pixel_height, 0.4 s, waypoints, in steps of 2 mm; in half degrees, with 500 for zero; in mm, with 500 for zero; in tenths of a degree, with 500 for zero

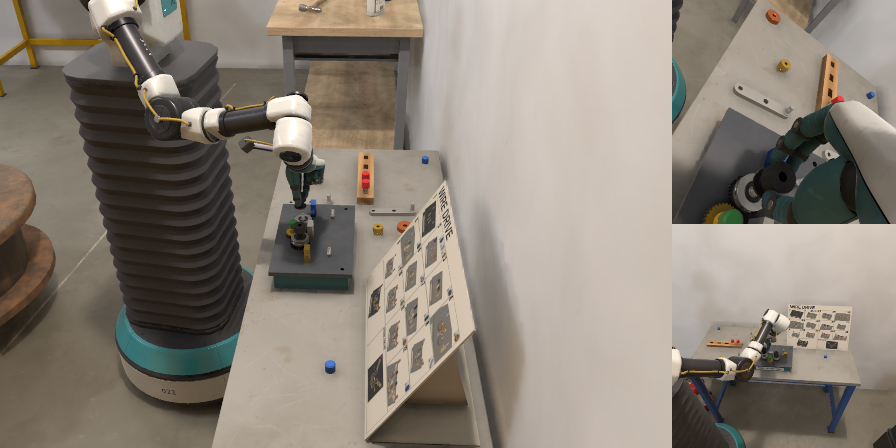R -84 755 1205, 0 100 0, 17 0 99, 21, tips 15 30 124, 24 66 125, 7 66 125, -10 42 56, -22 42 51. Base. Camera 1696, 0 57 82, 100 0 0

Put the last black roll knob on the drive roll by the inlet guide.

R301199465500500500485t501512496i499495499m500495498r500500500l500500500
